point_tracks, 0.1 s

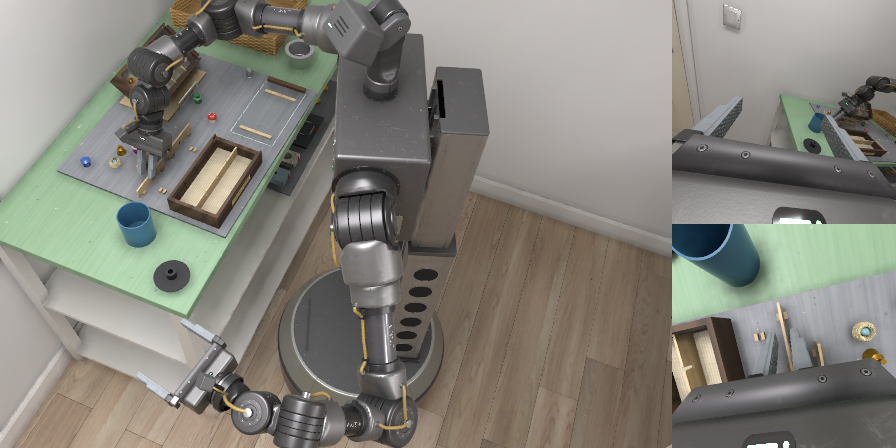R -491 -136 1690, -20 81 55, -92 -35 19, 18. L -307 230 1178, -84 -44 34, 55 -72 43, 110. Base. Camera 1401, 4 -56 -83
0: (147.6, 129.2, 1.624)
1: (152.1, 173.0, 1.686)
2: (139.3, 168.1, 1.693)
10: (216.6, 384.6, 1.138)
11: (188.3, 322.1, 1.206)
12: (140.9, 379.7, 1.150)
base: (0.000, 0.000, 0.000)

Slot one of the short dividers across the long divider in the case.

0: (147.4, 137.1, 1.636)
1: (151.9, 180.3, 1.698)
2: (139.1, 175.3, 1.705)
10: (216.4, 384.7, 1.138)
11: (188.2, 322.1, 1.206)
12: (140.8, 379.8, 1.150)
